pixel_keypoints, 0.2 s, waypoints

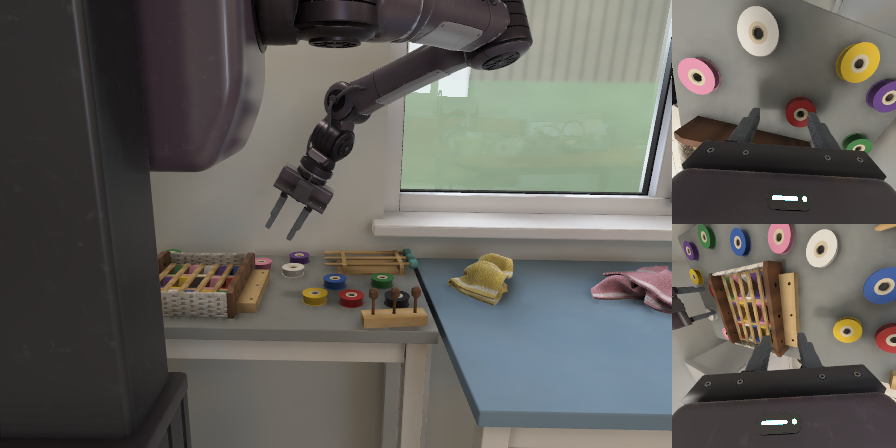R -112 8 951, -51 83 24, 86 50 12, 38. L -467 81 1016, -1 96 26, -18 -26 95, 68. Camera 411, 1 -96 -27

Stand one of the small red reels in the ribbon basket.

R474430500 L287472524301541523285561524
